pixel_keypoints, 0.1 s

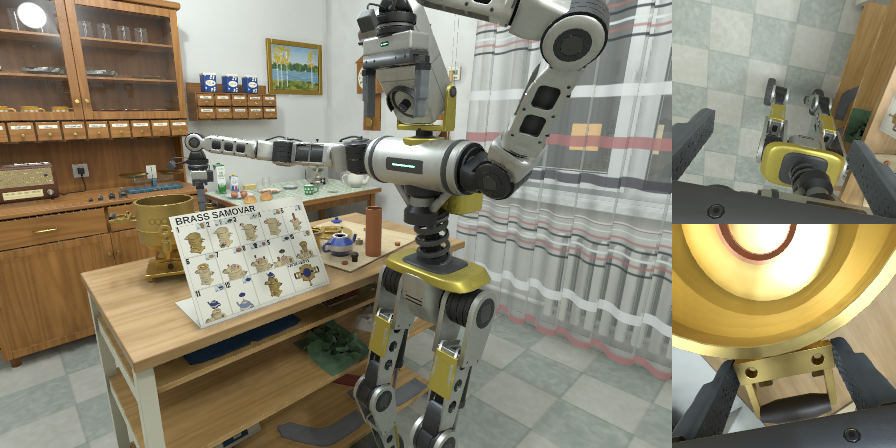R -456 -67 1348, 0 96 27, -35 -25 90, 76. L 101 -202 705, 1 96 27, -62 -21 76, 110. Base. Camera 524, -1 -96 -27

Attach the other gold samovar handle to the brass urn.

R363422503367479506366470499 L557220500
